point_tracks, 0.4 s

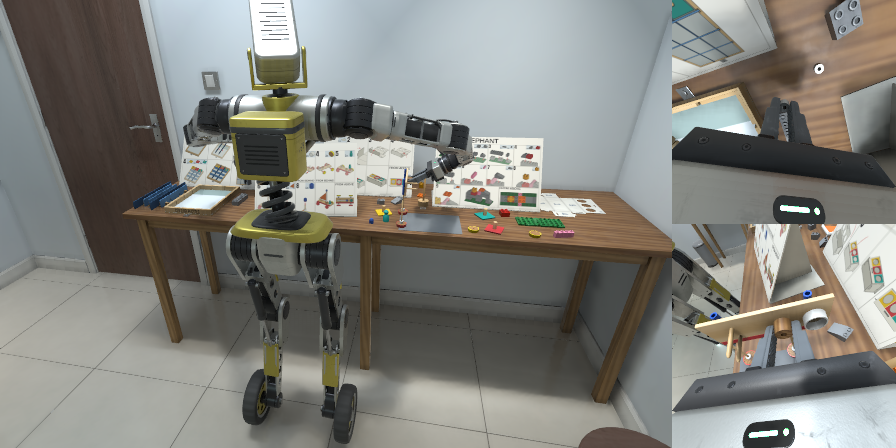R 296 -171 1466, -84 38 38, 20 -44 88, 23. L -410 -197 1749, 2 90 44, 75 27 -61, 13. Base. Camera 643, -3 -90 -44
0: (440.2, 165.3, 1.420)
1: (410.9, 180.9, 1.447)
2: (411.1, 177.2, 1.485)
10: (243.3, 155.3, 1.696)
11: (248.8, 181.3, 1.739)
12: (244.6, 179.9, 1.758)
base: (0.000, 0.000, 0.000)

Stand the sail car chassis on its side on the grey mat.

0: (440.3, 167.5, 1.398)
1: (410.7, 182.4, 1.436)
2: (410.9, 180.6, 1.453)
10: (243.3, 155.3, 1.696)
11: (248.0, 181.1, 1.742)
12: (245.4, 180.2, 1.755)
